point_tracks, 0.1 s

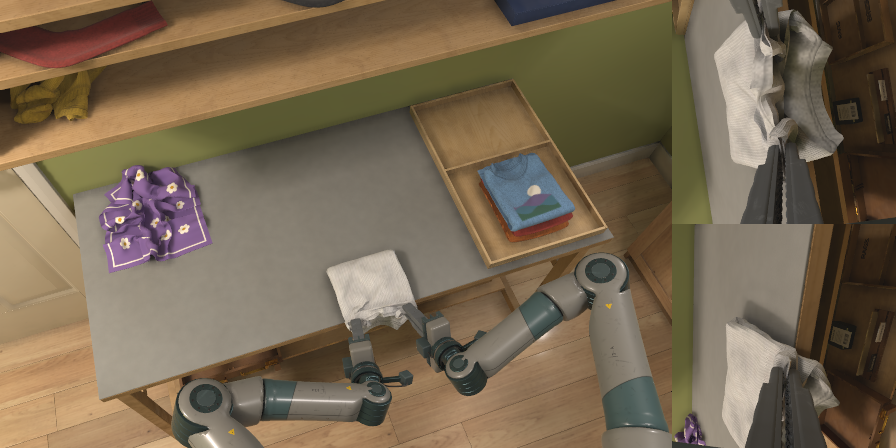R 179 212 1443, -35 -38 86, 17 87 46, 4. L 50 247 1425, -9 -45 89, 17 87 46, 5. Base. Camera 2191, -1 -49 -87
0: (432.2, 336.4, 1.340)
1: (407.5, 305.6, 1.438)
2: (408.6, 313.6, 1.449)
10: (361.8, 357.6, 1.318)
11: (356.3, 329.2, 1.430)
12: (354.7, 321.0, 1.419)
base: (0.000, 0.000, 0.000)

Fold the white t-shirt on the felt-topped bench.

0: (432.7, 339.7, 1.340)
1: (407.6, 305.6, 1.432)
2: (409.2, 318.5, 1.451)
10: (362.6, 360.8, 1.317)
11: (357.4, 333.8, 1.432)
12: (355.0, 321.2, 1.414)
